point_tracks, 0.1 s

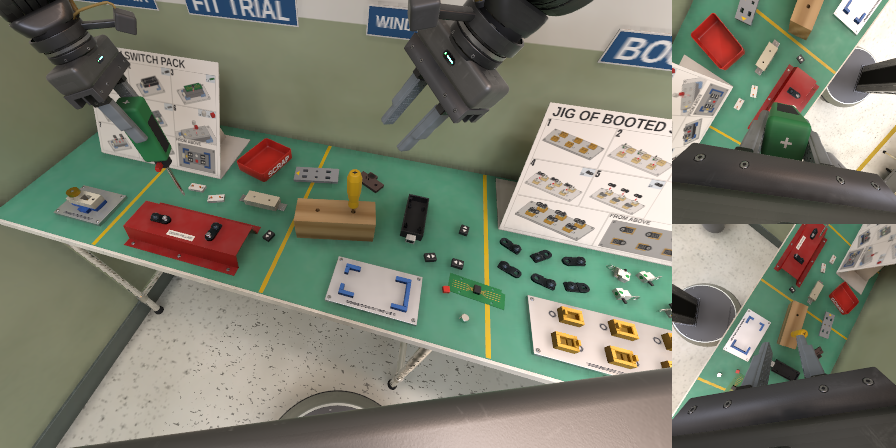R 86 -128 396, -45 44 78, -43 -87 24, 35. L -333 -169 502, 23 57 79, 10 80 -60, 42. Base. Head -6 53. Camera 607, 0 -60 -80
0: (471.1, 48.0, 0.302)
1: (408.8, 144.6, 0.389)
2: (389.2, 112.1, 0.402)
10: (75.8, 52.9, 0.407)
11: (135.3, 135.8, 0.484)
12: (146.1, 114.4, 0.521)
base: (0.000, 0.000, 0.000)
head: (-0.112, 0.925)

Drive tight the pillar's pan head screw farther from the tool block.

0: (471.7, 48.1, 0.302)
1: (409.2, 144.7, 0.389)
2: (389.6, 112.2, 0.402)
10: (47.7, 72.2, 0.425)
11: (111.0, 146.6, 0.506)
12: (119.6, 129.2, 0.536)
